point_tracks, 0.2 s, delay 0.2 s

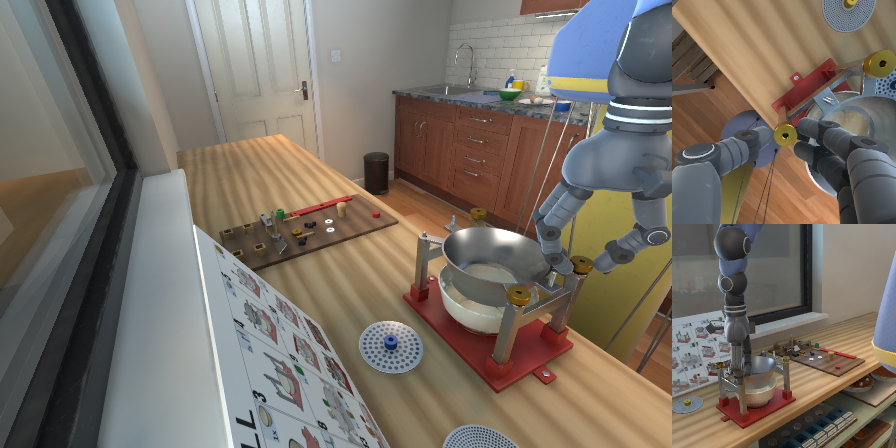R 345 46 446, 6 87 50, -96 -9 28, 27, tips 0 -26 176, 15 25 178, -15 23 178. Base. Camera 455, -6 -87 -49
0: (614.6, 175.2, 0.386)
1: (602.6, 258.1, 0.439)
2: (562.9, 254.1, 0.452)
3: (0.000, -0.026, 0.176)
4: (0.015, 0.025, 0.178)
5: (-0.015, 0.023, 0.178)
base: (0.000, 0.000, 0.000)

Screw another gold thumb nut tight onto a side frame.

0: (612.4, 175.1, 0.386)
1: (589.3, 251.3, 0.454)
2: (571.9, 261.3, 0.437)
3: (0.000, -0.022, 0.176)
4: (0.015, 0.021, 0.178)
5: (-0.015, 0.021, 0.178)
